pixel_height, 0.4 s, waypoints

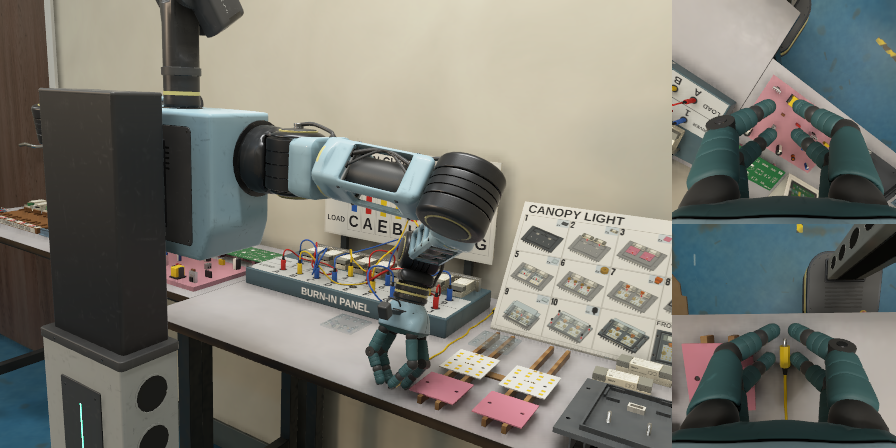R 113 482 969, -20 94 -28, -81 1 58, 7, tips 19 -11 131, 19 12 131, -19 15 131, -19 -18 131. L -365 270 1504, 0 98 -21, -100 0 1, 16, tips 19 16 131, 19 -16 131, -19 -16 131, -19 16 131. Base. Camera 504, 1 22 98, 100 -3 0

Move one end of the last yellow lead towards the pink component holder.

R391379018500500501493t500506500i500492500m500493500r500501500 L185193234500500500501t500500500i500500501m500500500r500501500 B500500500
